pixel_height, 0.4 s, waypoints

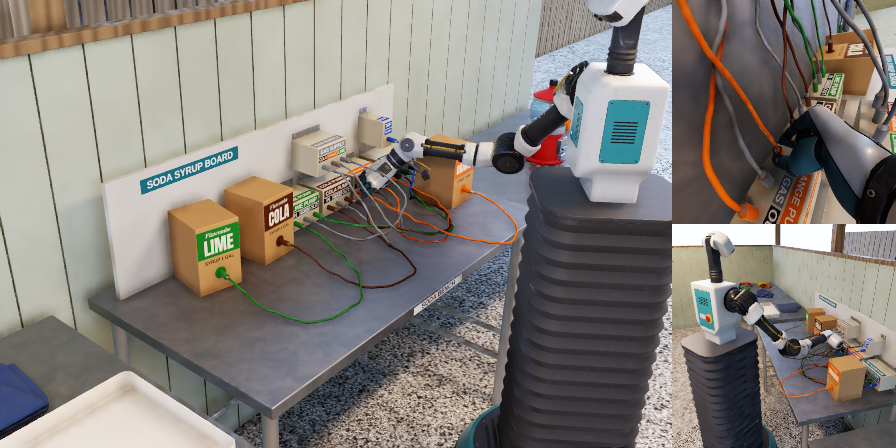R 112 988 2237, -41 75 51, -63 17 -76, 6, tips 15 31 125, 16 62 126, 6 43 73, -10 41 62, -21 39 58. Base. Camera 1053, 0 44 90, 100 -1 0

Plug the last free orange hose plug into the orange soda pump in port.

R371186092500500500509t500495500i499507500m500500502r500500502l501500501 B500500500
